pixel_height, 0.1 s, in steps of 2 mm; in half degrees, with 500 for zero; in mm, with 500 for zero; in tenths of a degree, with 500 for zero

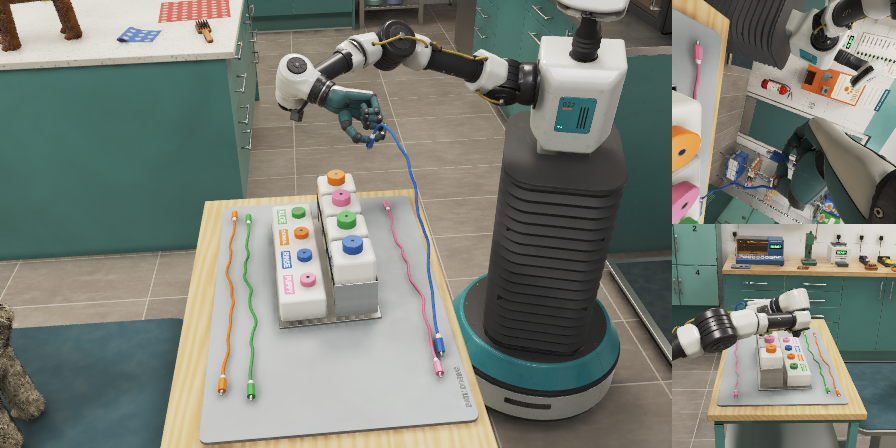R 64 639 1233, 42 46 -79, 86 8 50, 2, tips 18 34 107, 18 56 109, 7 45 63, -10 43 56, -22 41 51. Base. Camera 1741, -2 57 82, 100 3 0

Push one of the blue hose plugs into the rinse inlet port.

R374141550500500500498t504524485i507472476m500500500r500499500l501499501 B496492507
